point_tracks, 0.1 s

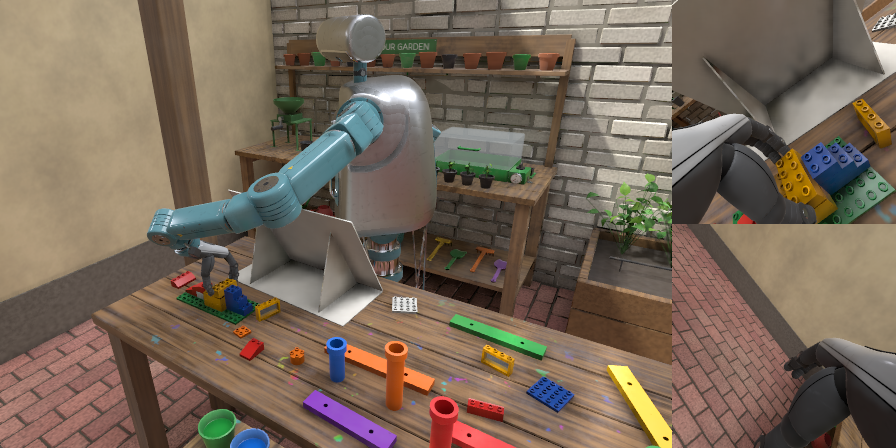R 99 -353 1908, 3 92 40, -94 -11 31, 96, tips 15 -12 123, 21 106 124, 4 106 125. L -298 156 1133, 13 94 33, -53 34 -77, 61, tips 16 -8 124, 24 -84 126, 6 -85 126. Base. Camera 654, -2 -92 -40
0: (357.2, 115.2, 1.860)
1: (370.2, 143.5, 1.890)
2: (344.9, 142.2, 1.926)
3: (0.015, -0.012, 0.123)
4: (0.021, 0.106, 0.124)
5: (0.004, 0.106, 0.125)
10: (210.8, 240.2, 1.093)
11: (209.2, 289.9, 1.101)
12: (232.2, 275.8, 1.164)
13: (0.016, -0.008, 0.124)
14: (0.024, -0.084, 0.126)
15: (0.006, -0.085, 0.126)
base: (0.000, 0.000, 0.000)

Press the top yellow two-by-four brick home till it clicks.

0: (357.2, 115.3, 1.860)
1: (370.2, 143.6, 1.890)
2: (344.9, 142.3, 1.926)
10: (210.7, 240.3, 1.093)
11: (211.9, 288.2, 1.108)
12: (229.7, 277.3, 1.157)
13: (0.017, -0.039, 0.119)
14: (0.023, -0.070, 0.124)
15: (0.006, -0.069, 0.122)
